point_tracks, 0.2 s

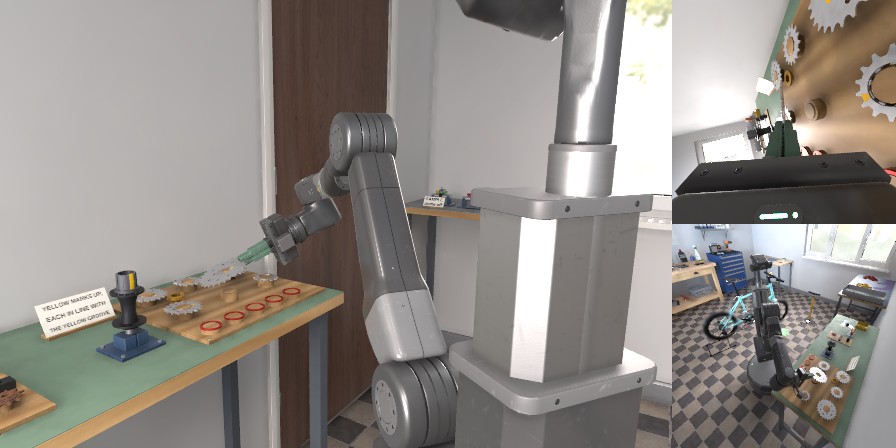R -211 81 1124, -80 48 -37, 34 86 38, 1. Base. Camera 381, 0 -98 -19
0: (287.0, 233.0, 1.167)
1: (241.7, 254.5, 1.120)
2: (245.4, 262.1, 1.128)
base: (0.000, 0.000, 0.000)

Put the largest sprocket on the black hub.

0: (276.1, 225.2, 1.140)
1: (227.9, 244.9, 1.097)
2: (231.4, 252.6, 1.105)
